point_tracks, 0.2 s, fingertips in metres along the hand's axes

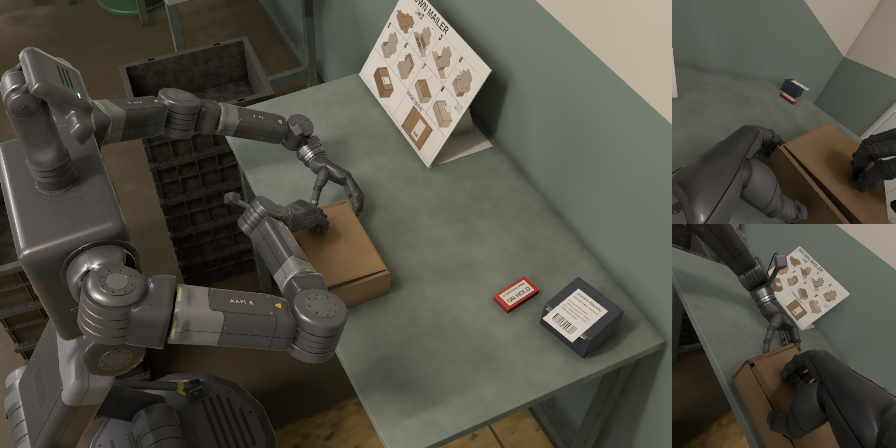R -78 25 1720, 10 58 81, 60 -68 42, 51, tips 15 17 124, 21 83 126, 4 82 125, -12 79 121, -27 81 109. L -2 -34 1825, -4 97 -22, -100 -3 7, 83, tips 15 2 125, 21 -96 125, 3 -96 126, -12 -96 121, -27 -97 106. Base. Camera 1415, -3 -65 -76
0: (292.4, 201.8, 1.623)
1: (290.1, 245.4, 1.706)
2: (309.8, 223.4, 1.735)
3 thumb: (0.015, 0.017, 0.124)
4 index: (0.021, 0.083, 0.126)
5 middle: (0.004, 0.082, 0.125)
6 ring: (-0.012, 0.079, 0.121)
7 little: (-0.027, 0.081, 0.109)
10: (336.2, 160.1, 1.851)
11: (312.2, 208.1, 1.829)
12: (355.8, 209.3, 1.821)
13 thumb: (0.015, 0.002, 0.125)
14 index: (0.021, -0.096, 0.125)
15 middle: (0.003, -0.096, 0.126)
16 ring: (-0.012, -0.096, 0.121)
17 little: (-0.027, -0.097, 0.106)
base: (0.000, 0.000, 0.000)

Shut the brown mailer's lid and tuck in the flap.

0: (288.6, 203.0, 1.630)
1: (282.7, 249.2, 1.704)
2: (304.1, 227.5, 1.740)
3 thumb: (0.015, 0.011, 0.124)
4 index: (0.021, 0.082, 0.126)
5 middle: (0.004, 0.083, 0.125)
6 ring: (-0.012, 0.083, 0.121)
7 little: (-0.027, 0.083, 0.109)
10: (336.1, 160.1, 1.852)
11: (312.2, 208.2, 1.829)
12: (355.7, 209.3, 1.822)
15 middle: (0.004, -0.096, 0.126)
16 ring: (-0.012, -0.096, 0.122)
